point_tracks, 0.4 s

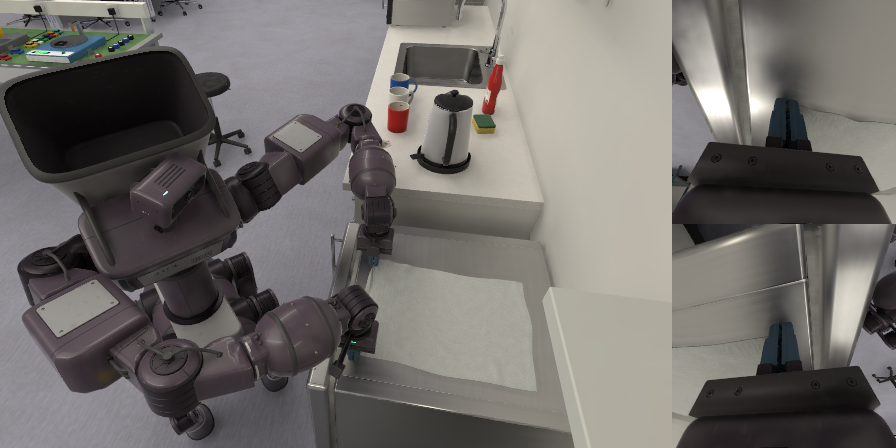R 43 291 923, 2 72 69, -98 -14 17, 2. L 108 97 1131, 3 74 68, 97 14 -18, 2. Camera 1706, -2 -73 -68
0: (354.6, 321.0, 0.840)
1: (358.5, 351.0, 0.921)
2: (349.1, 349.2, 0.925)
10: (375.4, 226.1, 1.050)
11: (377.5, 258.1, 1.129)
12: (369.6, 256.9, 1.133)

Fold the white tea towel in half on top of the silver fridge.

0: (352.2, 306.5, 0.802)
1: (358.5, 339.3, 0.882)
2: (349.4, 337.8, 0.886)
10: (376.8, 211.3, 1.009)
11: (378.8, 245.8, 1.087)
12: (371.1, 244.7, 1.091)
